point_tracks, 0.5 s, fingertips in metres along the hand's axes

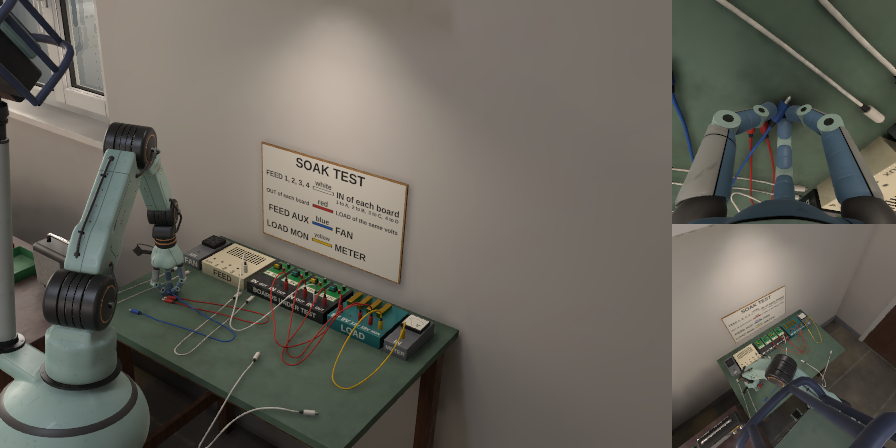R -484 190 2069, -3 89 45, 66 -32 67, 10, tips 0 -18 147, 9 6 147, -9 6 147. Base. Camera 1131, 3 -89 -45
0: (165.8, 252.1, 2.015)
1: (164.8, 290.0, 2.059)
2: (173.3, 286.0, 2.080)
3 thumb: (0.000, -0.018, 0.147)
4 index: (0.009, 0.006, 0.147)
5 middle: (-0.009, 0.006, 0.147)
base: (0.000, 0.000, 0.000)

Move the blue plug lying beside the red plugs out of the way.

0: (165.8, 252.1, 2.015)
1: (166.2, 289.3, 2.063)
2: (171.9, 286.7, 2.076)
3 thumb: (0.000, -0.010, 0.144)
4 index: (0.008, 0.000, 0.145)
5 middle: (-0.007, 0.000, 0.146)
